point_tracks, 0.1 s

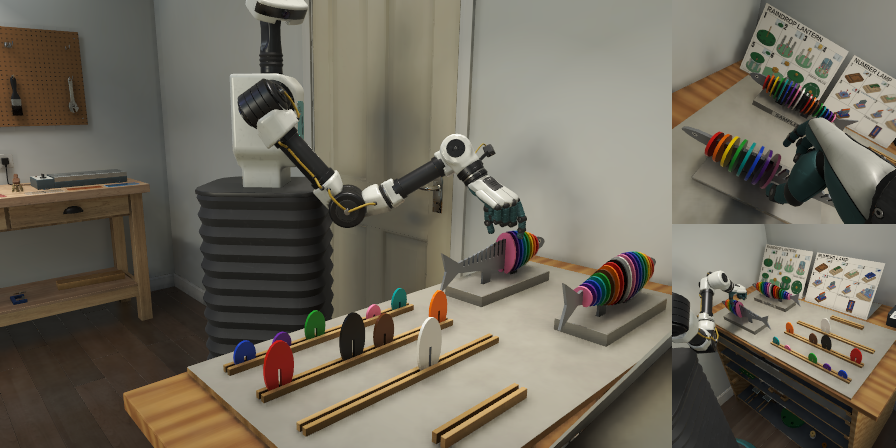R 401 16 1238, 19 93 33, 63 14 -77, 41, tips 15 8 124, 15 85 125, 6 44 69, -10 40 59, -22 41 54. Base. Camera 439, -1 -98 -22
0: (500.0, 181.5, 1.199)
1: (493.4, 227.9, 1.262)
2: (515.9, 231.8, 1.215)
3: (0.015, 0.008, 0.124)
4: (0.015, 0.085, 0.125)
5: (0.006, 0.044, 0.069)
6: (-0.010, 0.040, 0.059)
7: (-0.022, 0.041, 0.054)
base: (0.000, 0.000, 0.000)

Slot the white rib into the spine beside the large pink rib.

0: (497.1, 165.6, 1.168)
1: (492.0, 214.0, 1.230)
2: (513.6, 217.8, 1.180)
5: (0.006, 0.043, 0.073)
6: (-0.010, 0.041, 0.062)
7: (-0.022, 0.041, 0.057)
